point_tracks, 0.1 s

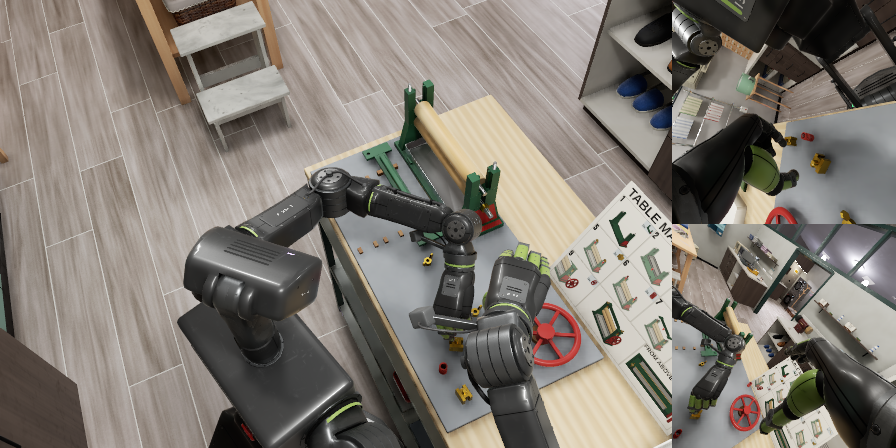R 252 101 914, 22 25 94, 31 -93 18, 96, tips 15 -12 123, 21 106 124, 4 106 125, -13 107 122, -28 104 102. L 251 213 1271, 35 70 63, 50 -70 51, 24, tips 15 -20 124, 15 -74 125, 6 -44 74, -10 -41 66, -21 -39 60. Base. Camera 1310, -11 -56 -82
0: (505.5, 277.0, 0.801)
1: (492.2, 327.6, 0.903)
2: (512.2, 254.1, 0.924)
3: (0.015, -0.012, 0.123)
4: (0.021, 0.106, 0.124)
5: (0.004, 0.106, 0.125)
6: (-0.013, 0.107, 0.122)
7: (-0.028, 0.104, 0.102)
10: (441.4, 288.8, 1.196)
11: (459.1, 316.5, 1.282)
12: (450.7, 333.3, 1.260)
13: (0.015, -0.020, 0.124)
14: (0.015, -0.074, 0.125)
15: (0.006, -0.044, 0.074)
16: (-0.010, -0.041, 0.066)
17: (-0.021, -0.039, 0.060)
base: (0.000, 0.000, 0.000)

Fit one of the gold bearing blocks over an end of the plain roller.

0: (505.5, 276.9, 0.801)
1: (492.1, 327.6, 0.903)
2: (512.2, 254.0, 0.924)
10: (444.2, 304.0, 1.189)
11: (462.9, 333.0, 1.272)
12: (451.3, 348.8, 1.253)
13: (0.015, -0.019, 0.124)
14: (0.015, -0.075, 0.125)
15: (0.006, -0.044, 0.075)
